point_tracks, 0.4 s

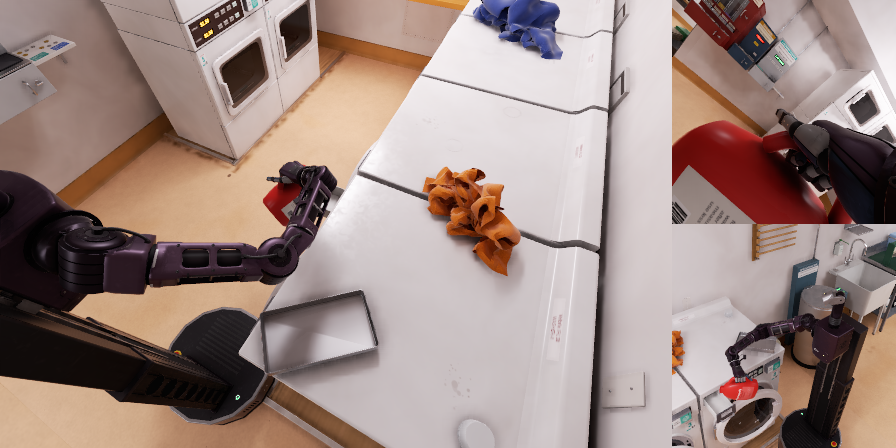R -155 -131 956, -24 25 94, -71 -70 1, 0, tips 57 79 67, 19 33 56, 4 31 47, -10 29 44, -24 35 59. Camera 805, -2 -55 -84
0: (290.1, 165.9, 0.843)
1: (288.6, 184.1, 0.956)
2: (284.2, 179.7, 0.956)
3: (0.057, 0.079, 0.067)
4: (0.019, 0.033, 0.056)
5: (0.004, 0.031, 0.047)
6: (-0.010, 0.029, 0.044)
7: (-0.024, 0.035, 0.059)

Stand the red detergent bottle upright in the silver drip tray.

0: (292.3, 164.7, 0.844)
1: (289.8, 183.5, 0.955)
2: (285.3, 179.0, 0.955)
3: (0.054, 0.081, 0.067)
4: (0.019, 0.034, 0.053)
5: (0.005, 0.033, 0.046)
6: (-0.010, 0.030, 0.043)
7: (-0.024, 0.035, 0.058)
